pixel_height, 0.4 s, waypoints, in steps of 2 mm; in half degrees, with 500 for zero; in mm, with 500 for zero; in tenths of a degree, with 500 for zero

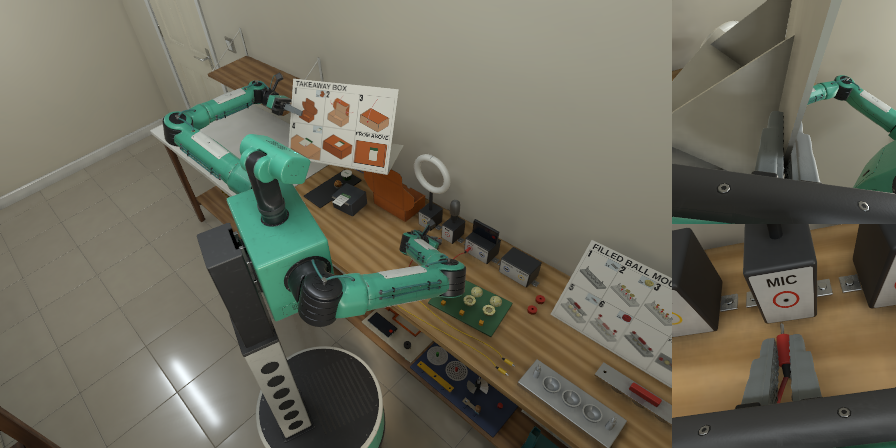R 243 1379 1274, 58 58 57, 69 0 -72, 11. L -251 898 1560, 82 24 -52, -35 -51 -79, 3. Base. Camera 2247, -9 69 72, 99 12 0

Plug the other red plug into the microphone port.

R438239434500501500489 L299112675499500498497 B500500500
